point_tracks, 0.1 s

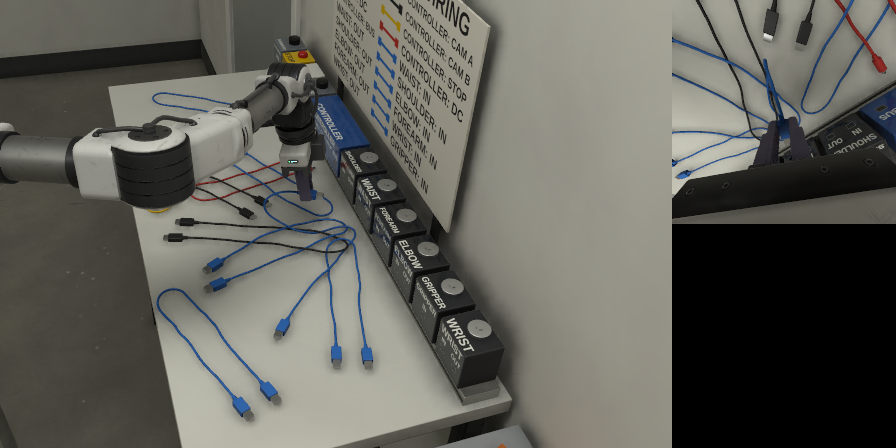R -55 -61 1339, 11 76 65, 12 -66 75, 15. Base. Camera 1696, 6 -77 -64
0: (296.1, 135.0, 1.261)
1: (303.8, 195.5, 1.326)
2: (306.6, 183.7, 1.352)
base: (0.000, 0.000, 0.000)

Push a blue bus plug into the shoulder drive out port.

0: (301.0, 130.0, 1.292)
1: (313.3, 185.1, 1.365)
2: (311.6, 178.7, 1.380)
